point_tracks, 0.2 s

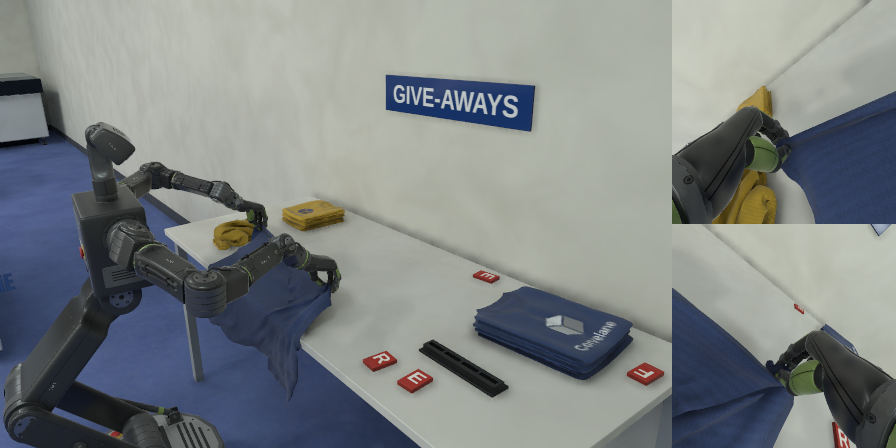R -27 187 1629, 22 87 44, 82 -41 40, 0, tips 17 46 122, 22 60 126, 4 57 126, -13 50 122, -27 52 109. L -293 16 2138, 21 88 44, -78 42 -47, 0, tips 16 -47 121, 22 -58 126, 5 -55 124, -12 -50 122, -28 -53 110. Base. Camera 828, -3 -94 -34
0: (316.3, 251.8, 1.576)
1: (322.9, 287.7, 1.625)
2: (328.5, 284.6, 1.633)
3: (0.017, 0.046, 0.122)
4: (0.022, 0.060, 0.126)
5: (0.004, 0.057, 0.126)
6: (-0.013, 0.050, 0.122)
7: (-0.027, 0.052, 0.109)
10: (251.0, 199.6, 2.086)
11: (257.3, 228.3, 2.134)
12: (261.6, 226.1, 2.143)
13: (0.016, -0.047, 0.121)
14: (0.022, -0.058, 0.126)
15: (0.005, -0.055, 0.124)
16: (-0.012, -0.050, 0.122)
17: (-0.028, -0.053, 0.110)
base: (0.000, 0.000, 0.000)

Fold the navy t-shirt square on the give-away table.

0: (316.5, 251.9, 1.574)
1: (323.2, 287.9, 1.623)
2: (328.8, 284.8, 1.631)
3: (0.021, 0.082, 0.098)
4: (0.019, 0.031, 0.113)
5: (0.005, 0.044, 0.119)
6: (-0.013, 0.051, 0.121)
10: (250.7, 199.2, 2.087)
11: (257.0, 227.9, 2.135)
12: (261.3, 225.7, 2.144)
13: (0.021, -0.080, 0.099)
14: (0.020, -0.032, 0.113)
15: (0.005, -0.044, 0.119)
16: (-0.013, -0.051, 0.122)
17: (-0.027, -0.054, 0.109)
base: (0.055, 0.005, 0.002)
